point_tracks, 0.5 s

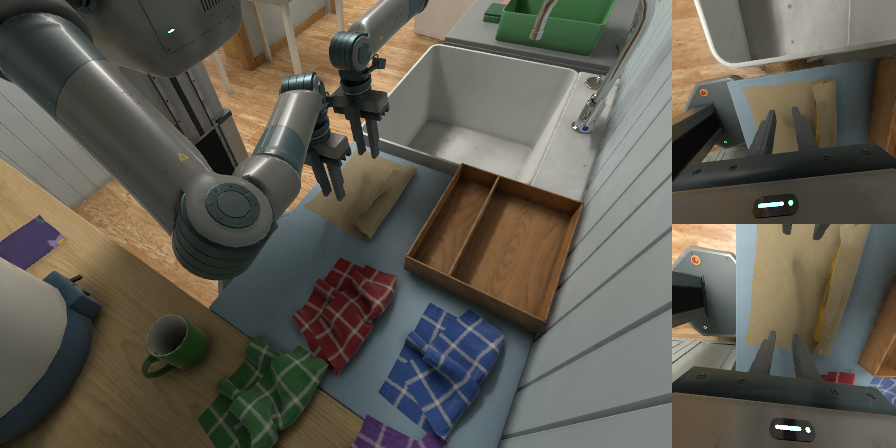R -6 -77 814, 21 63 75, 81 31 -49, 30. L 86 -193 886, 22 63 75, 81 32 -50, 30. Base. Camera 669, -11 -58 -81
0: (320.4, 152.5, 0.724)
1: (324.4, 188.6, 0.826)
2: (341.1, 194.1, 0.802)
10: (360.1, 109.8, 0.796)
11: (375.6, 151.8, 0.874)
12: (359.4, 147.9, 0.898)
base: (0.000, 0.000, 0.000)

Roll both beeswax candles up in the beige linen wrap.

0: (318.3, 151.5, 0.728)
1: (317.2, 184.9, 0.834)
2: (333.8, 192.1, 0.815)
10: (358.4, 109.4, 0.800)
11: (368.9, 150.9, 0.886)
12: (352.8, 145.2, 0.906)
